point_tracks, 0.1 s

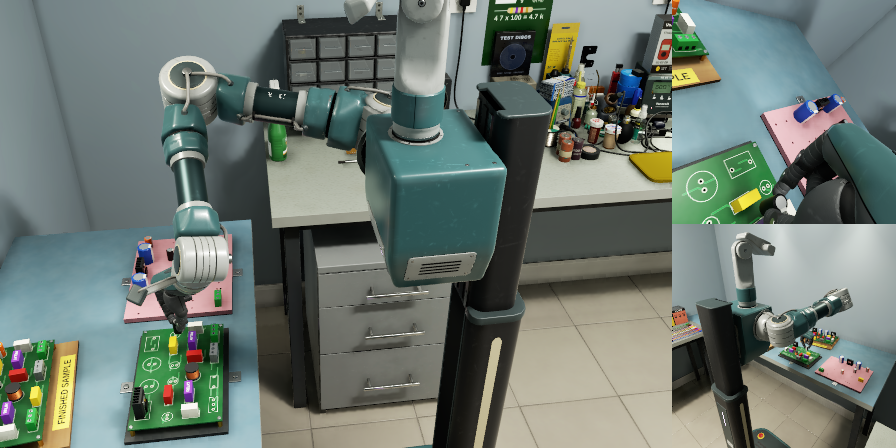R -281 170 1169, 0 81 59, -65 -44 62, 3, tips 15 33 124, 17 58 125, 7 45 63, -10 42 56, -22 42 51. Base. Camera 885, 0 -83 -56
0: (164.5, 267.1, 1.098)
1: (178.2, 323.4, 1.162)
2: (171.6, 316.3, 1.176)
3: (0.015, 0.033, 0.124)
4: (0.017, 0.058, 0.125)
5: (0.007, 0.045, 0.063)
6: (-0.010, 0.042, 0.056)
7: (-0.022, 0.042, 0.051)
base: (0.000, 0.000, 0.000)

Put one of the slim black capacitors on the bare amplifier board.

0: (159.0, 287.3, 1.079)
1: (173.0, 342.6, 1.144)
2: (165.4, 337.3, 1.154)
3: (0.017, 0.051, 0.118)
4: (0.019, 0.042, 0.119)
5: (0.007, 0.044, 0.063)
6: (-0.011, 0.042, 0.057)
7: (-0.021, 0.041, 0.052)
